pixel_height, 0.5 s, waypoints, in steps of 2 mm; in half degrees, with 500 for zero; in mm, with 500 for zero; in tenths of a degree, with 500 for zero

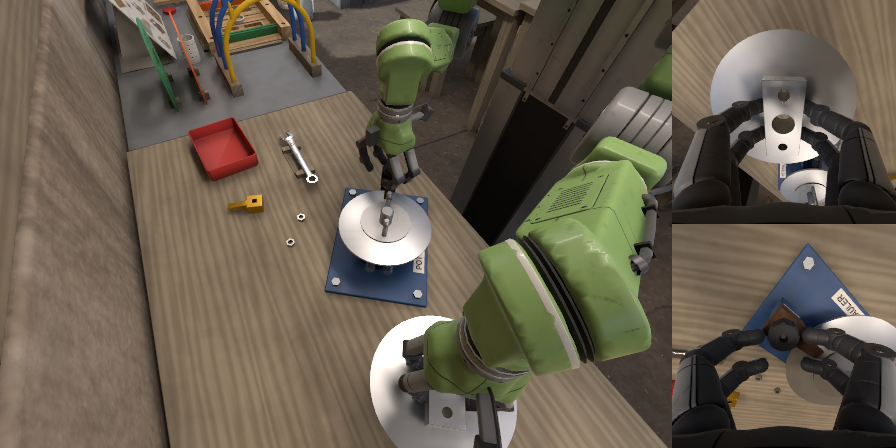R 99 502 500, 0 100 0, 54 0 -84, 36, tips 18 -26 131, 18 26 131, -18 26 131, -18 -26 131. L 131 442 88, 0 100 1, -99 0 17, 35, tips 19 24 146, 18 -26 146, -18 -26 146, -18 25 146. Base. Camera 1416, 0 80 60, 100 0 0

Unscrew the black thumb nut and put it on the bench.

R383167457500634500488t500505500i500493500m500493500r500507500 L444381489500500500485t500463480i500552466m500552466r500449467 B500500500
